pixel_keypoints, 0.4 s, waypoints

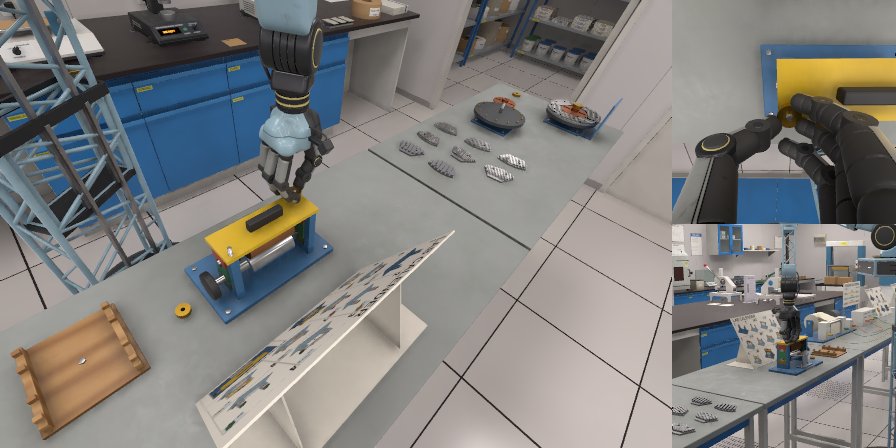R -92 -87 703, -9 70 71, -74 43 -51, 15, tips 0 -15 174, 30 16 178, 0 23 177, -30 4 174. Camera 626, 9 -69 -71

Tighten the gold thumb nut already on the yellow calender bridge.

R457367502462439495453441510t500520490i500487495m500488496
